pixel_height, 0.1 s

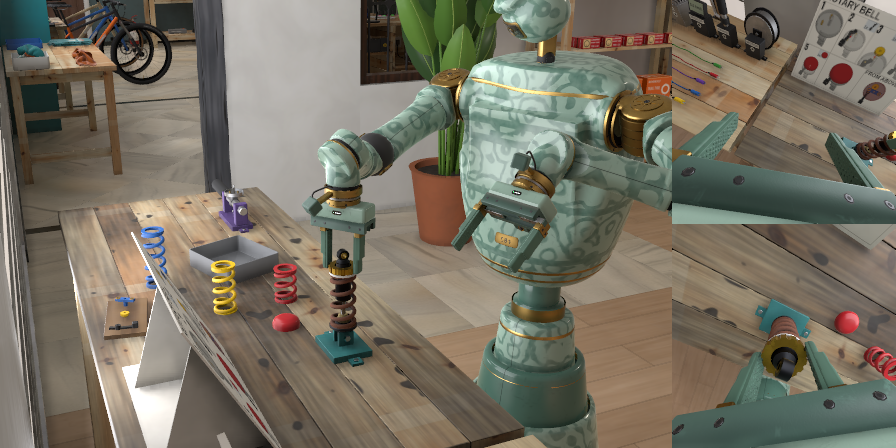R 8 564 1377, -1 100 -1, -88 -1 47, 52. L 239 473 1197, -60 65 -46, -61 0 80, 110. Base. Camera 745, 0 33 94, 100 1 0

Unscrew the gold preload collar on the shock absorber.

R343262182502451501492 L486251273500500500500 B500500500
